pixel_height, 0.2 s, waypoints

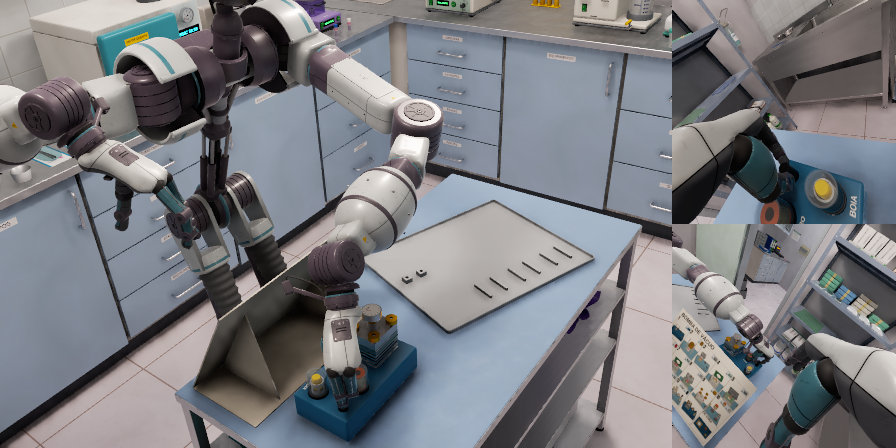R -364 609 1006, 0 100 1, 93 0 -37, 119, tips 21 -14 152, 30 130 154, 6 130 155. L -69 973 945, 1 100 -2, -12 2 99, 5, tips 22 -39 153, 24 -73 155, 9 -56 79. Base. Camera 1075, -5 53 85, 100 8 0

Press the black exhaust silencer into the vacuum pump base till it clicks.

R155228465500501501500t500500500i500500500m500500500 L344401081501500500495t505460483i508541479m500500500 B500500500
